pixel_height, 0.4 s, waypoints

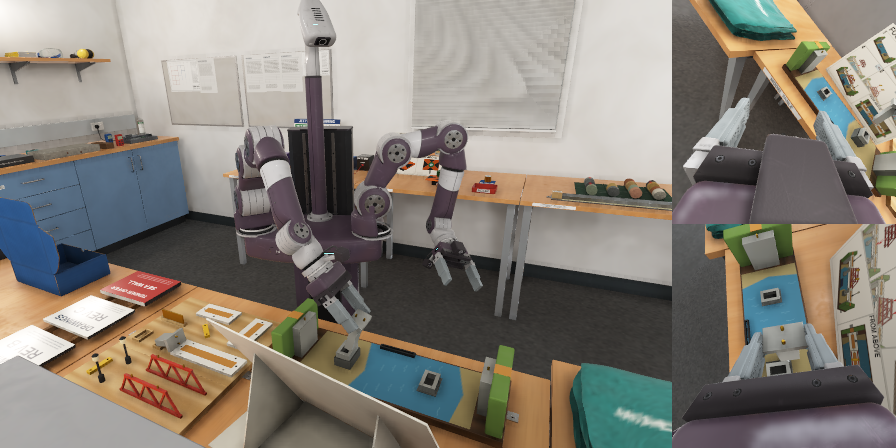R 29 497 752, 59 75 -30, -46 0 -89, 55. L 328 544 983, 9 41 -91, -90 -36 -25, 94. Base. Camera 651, -1 35 94, 100 3 0

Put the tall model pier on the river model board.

R413335127487501476489 L461281107500500500500 B500500500
